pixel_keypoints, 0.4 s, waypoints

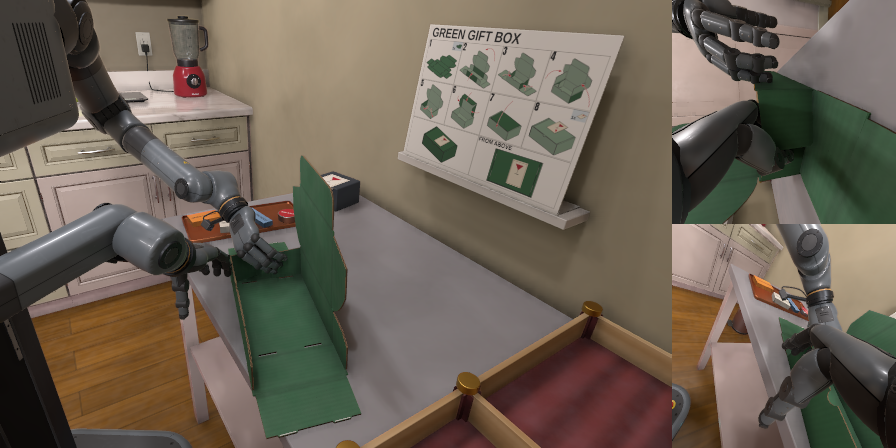R -263 125 796, -2 81 58, 19 -57 80, 96, tips 17 -11 122, 29 103 124, 6 106 125, -18 105 121. L -136 90 911, 71 63 32, -7 -39 92, 0, tips 17 -38 122, 24 -52 125, 6 -51 124, -13 -50 120. Base. Camera 529, 4 -89 -45

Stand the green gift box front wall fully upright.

R351522501349627504375568498t500499500i501501499m500500500r500502499 L385529499437560501437567501t506475489i499515493m500507496r500504499 B500500500
